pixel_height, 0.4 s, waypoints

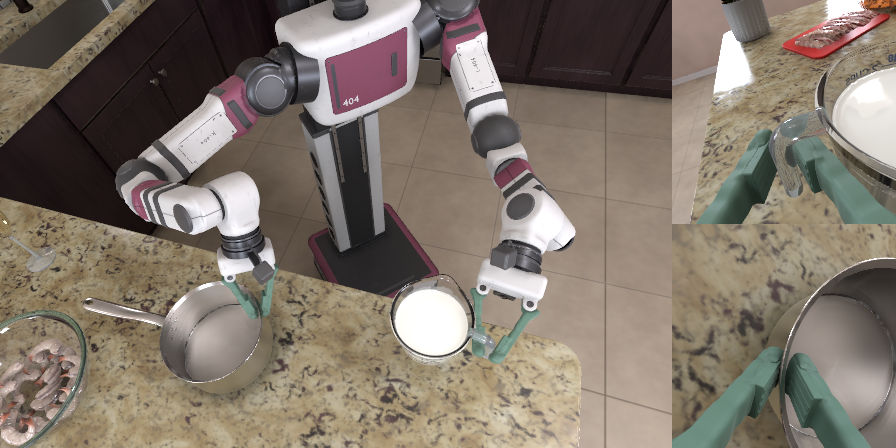R -220 657 304, 0 88 -47, -95 -16 -28, 2. L 136 600 195, -42 30 -85, -90 0 44, 6. Camera 739, -10 81 58, 99 13 0

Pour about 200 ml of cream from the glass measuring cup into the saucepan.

R288294083499466500498 L488346166501500502494
